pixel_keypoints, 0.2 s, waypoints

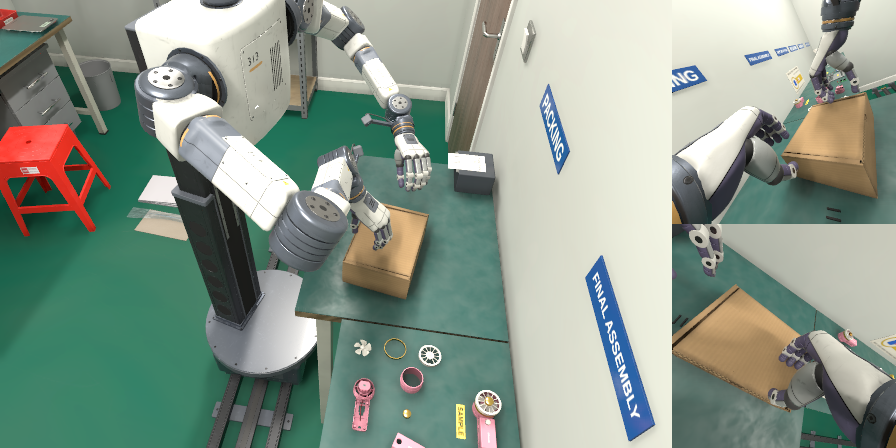R 80 24 1116, -14 64 75, 93 34 -12, 45, tips 15 15 125, 21 75 125, 4 75 126, -13 77 122, -28 76 109. L 190 -107 1221, -1 97 26, -28 -25 93, 39, tips 15 -19 124, 21 -73 125, 4 -74 125, -12 -75 122, -28 -76 110. Base. Camera 965, 1 -68 -73

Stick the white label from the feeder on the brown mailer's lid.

R542474476523519478546530476t500503500i500499500m500499499r500496500l500498500 L569369522569432514578435523t500494500i500504500m500504500r500505500l500505500 B500500500
